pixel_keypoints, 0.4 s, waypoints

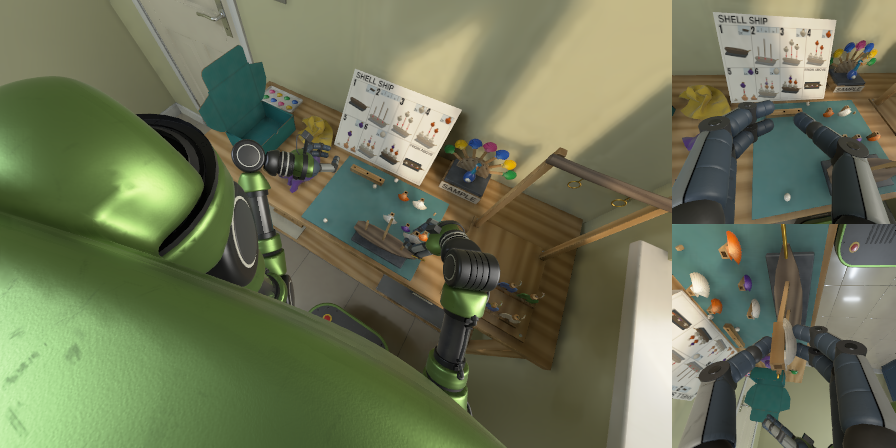R 220 39 681, -30 5 95, -52 83 -21, 18, tips 0 -19 145, 12 17 146, -12 16 147. L -17 -199 700, 61 -38 70, 73 61 -30, 21, tips 0 20 145, 12 -19 147, -12 -18 147. Base. Camera 1605, 0 -44 -90

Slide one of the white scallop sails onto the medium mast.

R602503517576511512573521513t500511497i500490497m500489496 L464410500t500500500i500500500m500500500 B500500500
